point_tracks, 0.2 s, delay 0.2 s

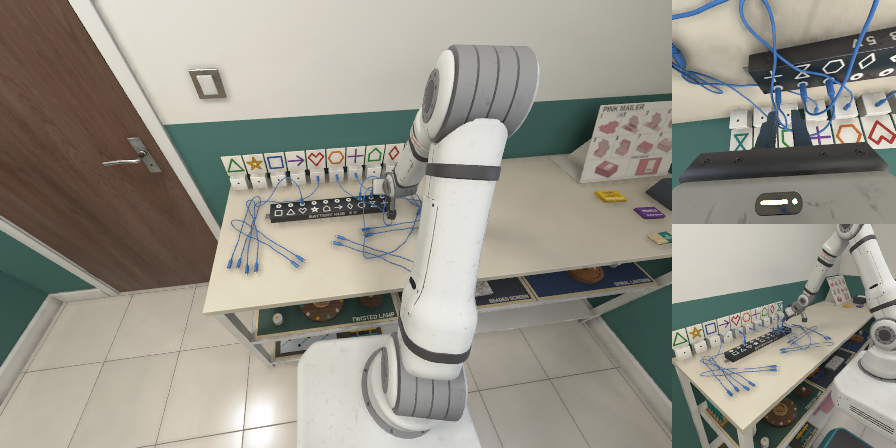R 171 -125 872, -2 -8 100, -100 2 -1, 19. Base. Camera 687, 0 -65 -76
0: (391.2, 185.5, 0.753)
1: (388.5, 187.8, 0.873)
2: (377.5, 187.9, 0.872)
base: (0.000, 0.000, 0.000)

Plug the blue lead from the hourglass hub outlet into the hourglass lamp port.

0: (421.5, 178.7, 0.736)
1: (420.1, 192.4, 0.849)
2: (408.6, 190.3, 0.856)
